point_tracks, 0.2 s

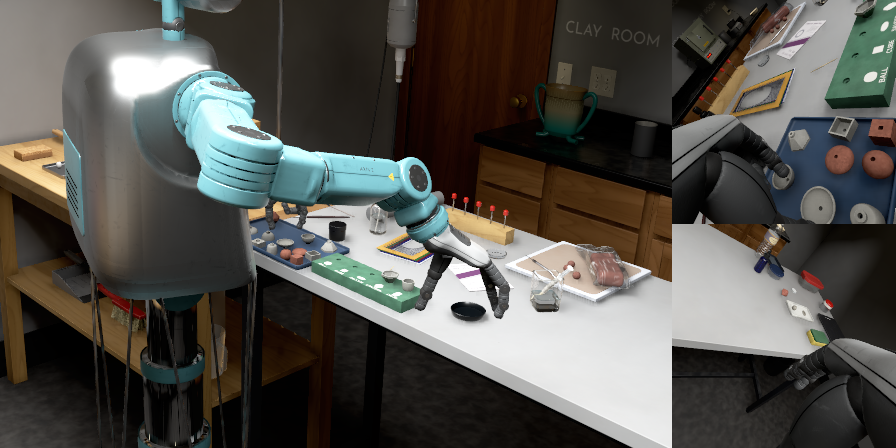R 190 125 1416, -4 93 36, 100 5 0, 96, tips 15 -12 123, 21 106 124, 4 106 125. L -117 0 2163, -4 94 35, -99 2 -16, 32, tips 15 -15 125, 15 -79 125, 7 -44 74. Base. Camera 829, 4 -94 -35
0: (465.8, 231.5, 1.373)
1: (420.7, 302.3, 1.416)
2: (496.1, 305.9, 1.416)
3: (0.015, -0.012, 0.123)
4: (0.021, 0.106, 0.124)
5: (0.004, 0.106, 0.125)
10: (286.3, 174.1, 2.121)
11: (274.2, 223.1, 2.159)
12: (296.1, 222.7, 2.167)
13: (0.015, -0.015, 0.125)
14: (0.015, -0.079, 0.125)
15: (0.007, -0.044, 0.074)
base: (0.000, 0.000, 0.000)

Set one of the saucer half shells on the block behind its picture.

0: (465.8, 231.5, 1.374)
1: (420.7, 302.3, 1.416)
2: (496.1, 305.9, 1.417)
10: (285.9, 179.2, 2.124)
11: (273.7, 228.0, 2.162)
12: (295.8, 227.5, 2.171)
13: (0.015, -0.014, 0.125)
15: (0.006, -0.044, 0.074)
